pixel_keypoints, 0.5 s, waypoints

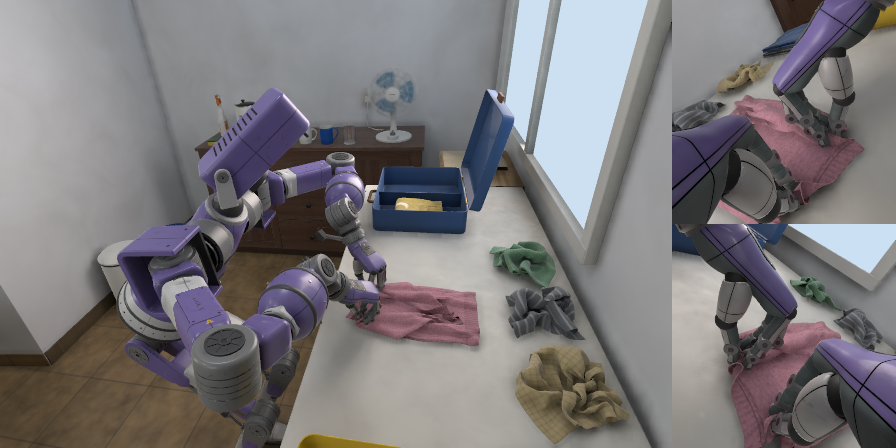R 65 223 965, 8 79 60, 94 -27 22, 0, tips 14 40 124, 22 51 126, 4 53 123, -12 47 122. L 85 182 1034, 3 92 38, -71 -25 66, 0, tips 15 -37 125, 21 -52 126, 5 -52 124, -13 -47 122. Base. Camera 690, -7 -87 -49

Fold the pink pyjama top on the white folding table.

R529572487525627487532623488t506536480i496476488m500496498r499501500 L535532488532591490537595490t505462480i497525488m500507497r500499500 B500500500
